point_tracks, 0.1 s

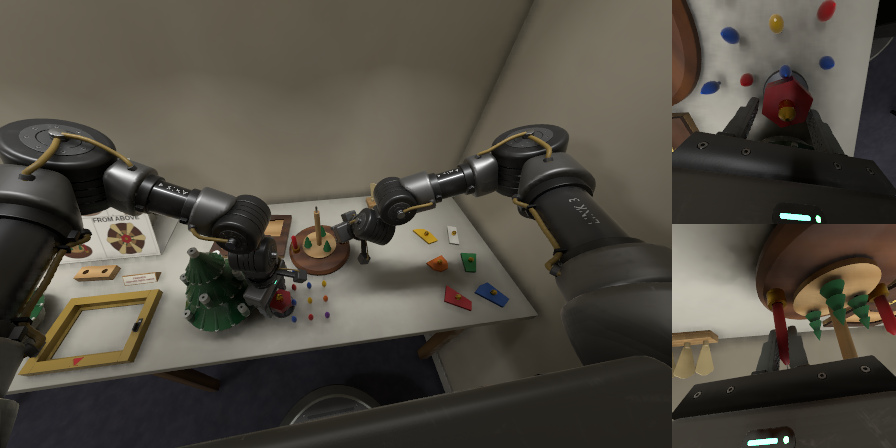R 15 12 708, -35 3 94, -87 37 -33, 13. L -162 200 594, 0 68 73, -30 70 -65, 68. Base. Camera 607, 0 -68 -74
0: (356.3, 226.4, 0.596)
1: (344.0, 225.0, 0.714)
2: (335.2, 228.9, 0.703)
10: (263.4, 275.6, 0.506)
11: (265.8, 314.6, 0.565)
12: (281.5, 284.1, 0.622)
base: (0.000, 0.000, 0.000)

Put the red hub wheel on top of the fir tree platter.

0: (356.0, 229.8, 0.606)
1: (342.3, 228.6, 0.722)
2: (336.8, 231.0, 0.715)
10: (263.5, 275.5, 0.506)
11: (269.7, 307.1, 0.579)
12: (278.2, 290.5, 0.610)
